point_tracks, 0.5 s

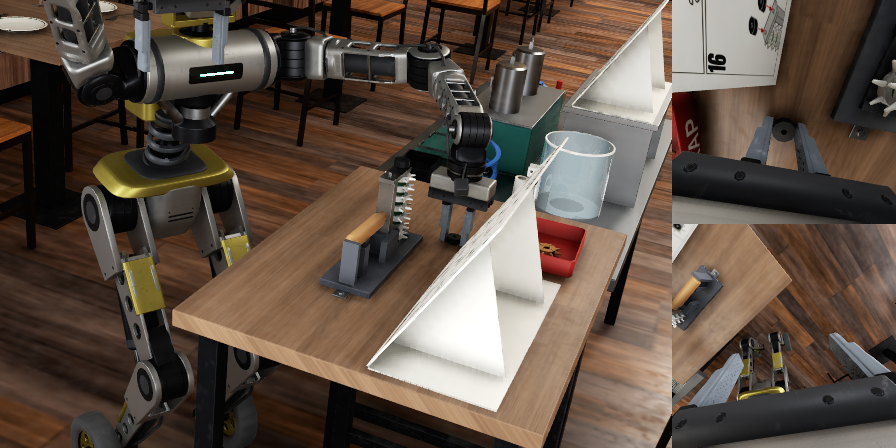R -224 -240 1351, -10 90 42, -80 19 -58, 110. L 219 23 1720, -10 90 42, -90 -26 35, 28. Base. Camera 741, 10 -90 -42
0: (183.2, -26.0, 1.301)
1: (219.7, 54.1, 1.389)
2: (140.0, 61.5, 1.314)
10: (463.4, 175.6, 1.669)
11: (441.1, 232.1, 1.728)
12: (465.7, 238.9, 1.711)
base: (0.000, 0.000, 0.000)

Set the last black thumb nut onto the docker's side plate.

10: (465.3, 164.2, 1.660)
11: (446.3, 222.7, 1.715)
12: (464.1, 226.8, 1.706)
